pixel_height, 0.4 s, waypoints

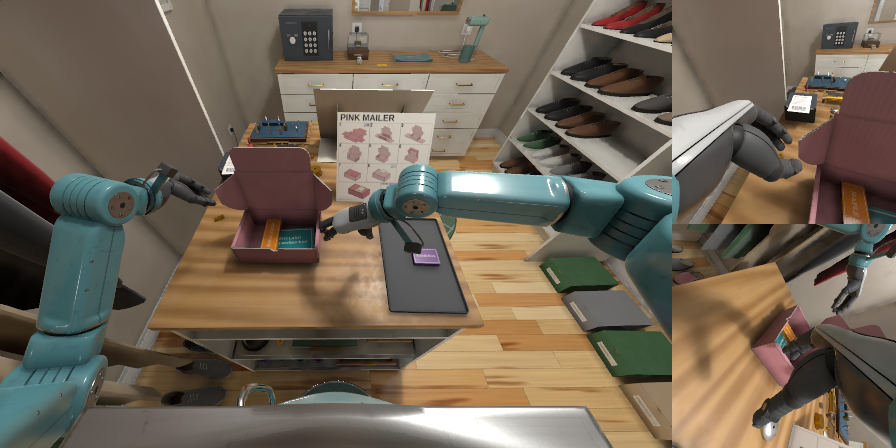R 30 440 333, 0 95 33, -100 -1 1, 93, tips 15 -7 124, 22 101 126, 4 100 125. L -314 375 401, 46 81 38, 62 1 -78, 26, tips 16 -27 125, 21 -68 126, 4 -67 125. Base. Head 0 50. Camera 553, 0 77 64, 100 0 0

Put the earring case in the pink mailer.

R412239098499500500499t500500500i500499500m500500500 L206196178500500500501t500499500i500500500m500499500 B500500500 E500500
